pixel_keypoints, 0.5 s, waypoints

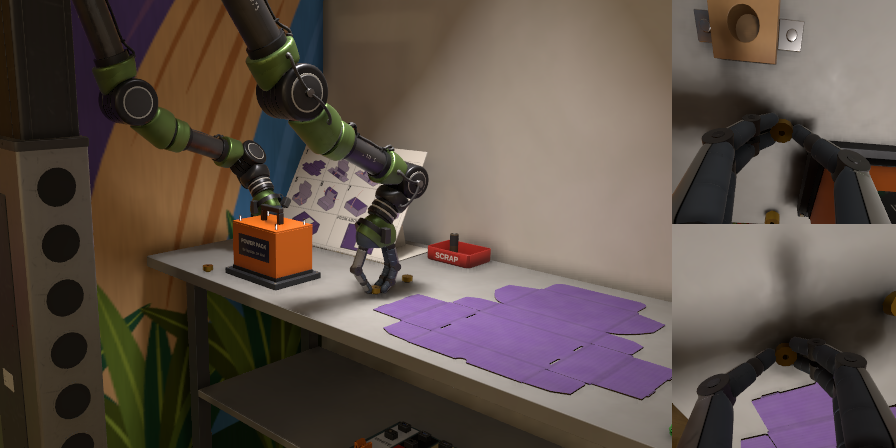R 82 131 1520, -1 98 22, 87 -10 49, 15, tips 0 -17 144, 12 14 146, -12 17 147. L -176 67 1797, -1 97 22, 70 16 -69, 13, tips 0 16 144, 12 -15 146, -12 -15 146. Base. Camera 1285, 1 -98 -22

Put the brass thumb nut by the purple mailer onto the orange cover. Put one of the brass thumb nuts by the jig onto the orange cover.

R530488490530570500538566494t500507497i500494498m500490497 L429452497433524500427522494t500487495i500511496m500512496
